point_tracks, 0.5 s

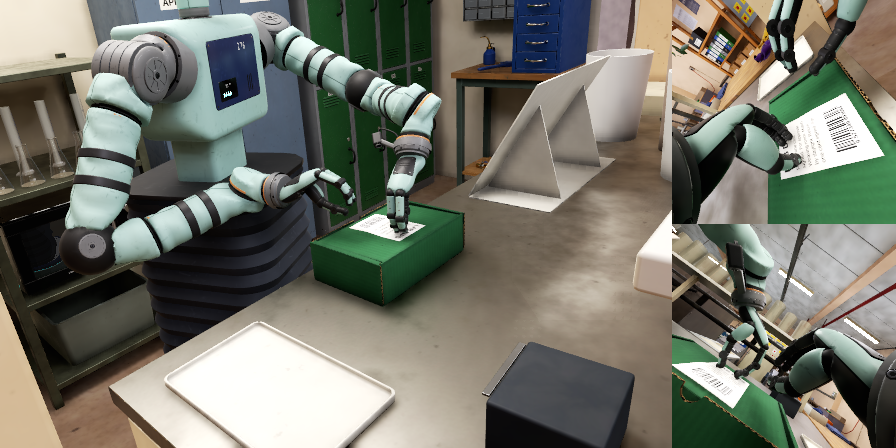R 17 -34 902, 81 57 -14, 35 -65 -67, 16, tips 13 25 104, 18 53 105, 3 55 105. L 115 -2 915, 12 92 38, 36 -40 84, 21, tips 12 -22 104, 18 -56 105, 4 -56 105. Base. Camera 456, -9 -91 -39
0: (289.5, 164.8, 0.919)
1: (341.3, 210.6, 0.915)
2: (348.9, 196.3, 0.890)
3: (0.013, 0.025, 0.104)
4: (0.018, 0.053, 0.105)
5: (0.003, 0.055, 0.105)
10: (395.9, 155.6, 0.869)
11: (403.8, 217.4, 0.932)
12: (397.8, 226.6, 0.898)
13: (0.012, -0.022, 0.104)
14: (0.018, -0.056, 0.105)
15: (0.004, -0.056, 0.105)
base: (0.000, 0.000, 0.000)

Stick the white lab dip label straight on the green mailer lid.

0: (292.9, 167.7, 0.826)
1: (343.5, 220.3, 0.862)
2: (353.5, 212.9, 0.844)
3: (0.013, 0.032, 0.103)
4: (0.018, 0.047, 0.104)
5: (0.003, 0.051, 0.104)
10: (396.7, 159.7, 0.871)
11: (404.9, 220.3, 0.937)
12: (398.3, 230.7, 0.899)
13: (0.011, -0.022, 0.104)
14: (0.018, -0.060, 0.106)
15: (0.003, -0.057, 0.106)
